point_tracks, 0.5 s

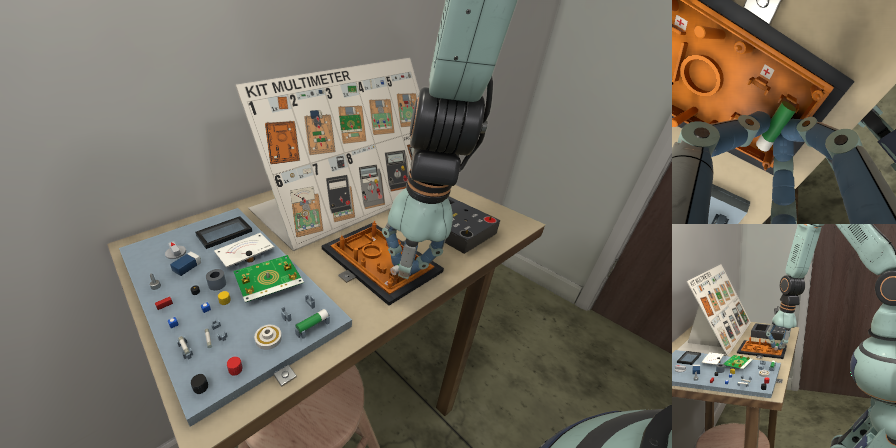R 118 71 589, -6 78 63, 60 53 -60, 7, tips 0 -22 147, 6 3 145, -6 3 146. Camera 399, -1 -83 -55
0: (421.6, 207.9, 0.514)
1: (400.7, 261.4, 0.597)
2: (412.5, 271.2, 0.581)
3: (0.000, -0.022, 0.147)
4: (0.006, 0.003, 0.145)
5: (-0.006, 0.003, 0.146)

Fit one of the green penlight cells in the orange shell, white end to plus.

0: (420.5, 212.4, 0.518)
1: (401.4, 266.2, 0.599)
2: (410.0, 273.5, 0.587)
3: (0.000, -0.009, 0.141)
4: (-0.006, -0.004, 0.138)
5: (0.007, -0.004, 0.137)
